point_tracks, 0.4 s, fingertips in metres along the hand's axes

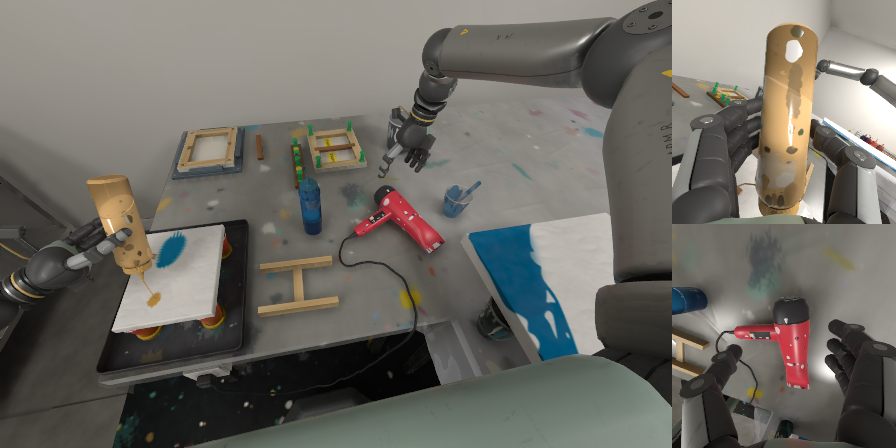R 177 -159 737, -17 61 77, 83 -33 44, 100, tips 0 -60 145, 23 58 147, 0 58 147, -23 58 147. L -404 9 498, 75 -59 29, 54 31 -78, 47, tips 0 34 144, 23 -30 147, 0 -31 146, -23 -28 146. Base. Camera 647, 0 -63 -78
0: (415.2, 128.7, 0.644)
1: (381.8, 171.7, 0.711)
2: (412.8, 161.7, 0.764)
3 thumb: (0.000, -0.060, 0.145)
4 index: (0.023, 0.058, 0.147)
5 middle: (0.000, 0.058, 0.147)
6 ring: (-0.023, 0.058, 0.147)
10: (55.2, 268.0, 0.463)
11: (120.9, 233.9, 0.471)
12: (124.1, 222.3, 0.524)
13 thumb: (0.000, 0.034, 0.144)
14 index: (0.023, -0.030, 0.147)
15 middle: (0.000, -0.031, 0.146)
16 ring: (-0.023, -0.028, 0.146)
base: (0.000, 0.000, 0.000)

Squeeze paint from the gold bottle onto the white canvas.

0: (415.3, 128.6, 0.644)
1: (381.7, 171.7, 0.710)
2: (412.9, 161.7, 0.764)
4 index: (0.023, 0.057, 0.147)
5 middle: (0.000, 0.059, 0.147)
10: (58.2, 263.6, 0.467)
11: (123.6, 228.6, 0.482)
12: (125.9, 220.0, 0.523)
13 thumb: (0.000, 0.012, 0.138)
14 index: (0.023, -0.016, 0.143)
15 middle: (0.000, -0.017, 0.143)
16 ring: (-0.023, -0.014, 0.143)
